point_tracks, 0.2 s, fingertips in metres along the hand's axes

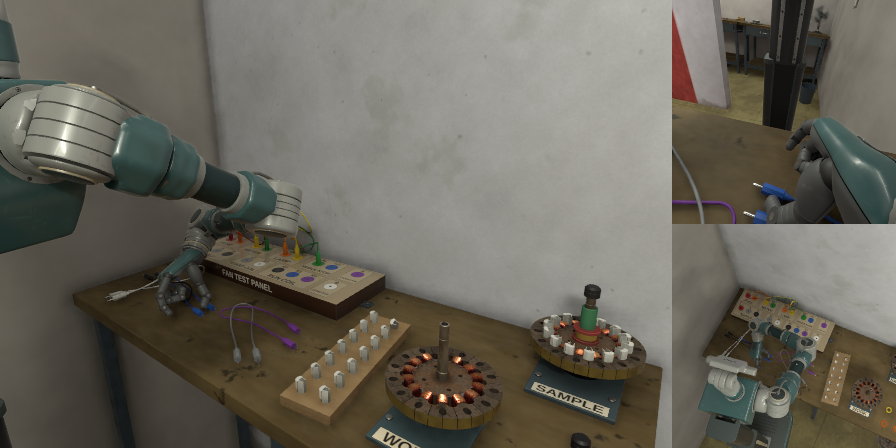R -321 184 904, 29 93 -20, -71 7 -71, 41, tips 15 9 117, 15 86 118, 6 43 74, -10 40 66, -21 39 60. Base. Camera 439, -3 -96 -28
0: (174.0, 255.4, 0.928)
1: (199.2, 305.5, 0.925)
2: (172.0, 311.4, 0.882)
3 thumb: (0.015, 0.009, 0.117)
4 index: (0.015, 0.086, 0.118)
5 middle: (0.006, 0.043, 0.074)
6 ring: (-0.010, 0.040, 0.066)
7 little: (-0.021, 0.039, 0.060)
base: (0.000, 0.000, 0.000)

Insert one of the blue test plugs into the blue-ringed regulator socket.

0: (179.5, 257.1, 0.938)
1: (204.5, 306.6, 0.935)
2: (177.7, 312.5, 0.892)
3 thumb: (0.015, 0.008, 0.117)
5 middle: (0.006, 0.044, 0.073)
